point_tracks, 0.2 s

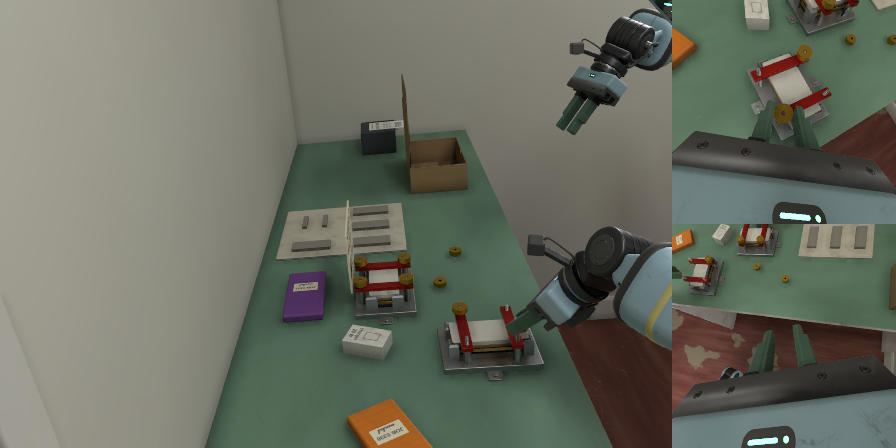R 486 -206 1327, -53 83 18, -30 -39 87, 26. L 291 154 999, -44 53 73, 64 -39 66, 26. Base. Camera 1506, -11 -90 -43
0: (602.3, 74.9, 1.305)
1: (574.2, 127.5, 1.307)
2: (560.6, 122.0, 1.347)
10: (573.8, 286.0, 0.911)
11: (526.0, 313.6, 1.014)
12: (512.9, 327.8, 0.983)
base: (0.000, 0.000, 0.000)

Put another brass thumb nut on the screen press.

0: (602.5, 74.8, 1.305)
1: (574.4, 127.5, 1.307)
2: (560.8, 121.9, 1.347)
10: (572.2, 288.6, 0.915)
11: (523.9, 316.7, 1.015)
12: (512.4, 329.1, 0.989)
